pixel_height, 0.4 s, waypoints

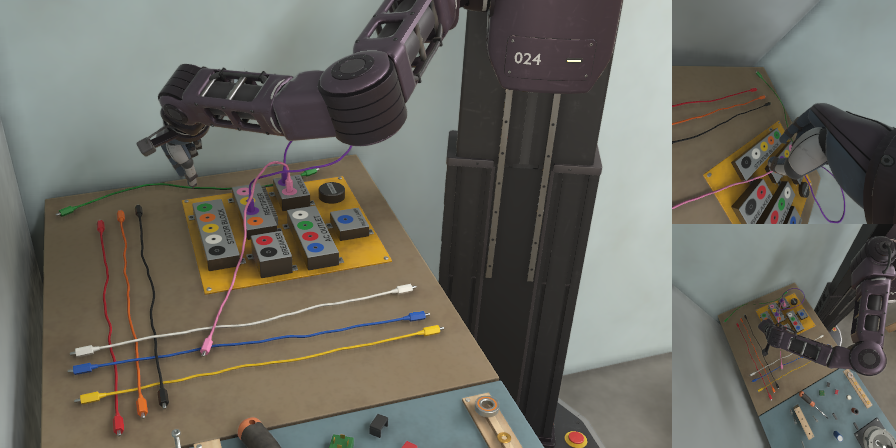R -234 629 1104, 16 98 12, -57 -1 82, 13, tips 13 21 104, 12 58 105, 6 37 62, -8 34 56, -18 33 50. Base. Camera 829, -1 55 84, 100 1 0

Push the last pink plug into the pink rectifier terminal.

R185172200499500500501t501500500i500500500m500500500r500500500l500500500 B426463593
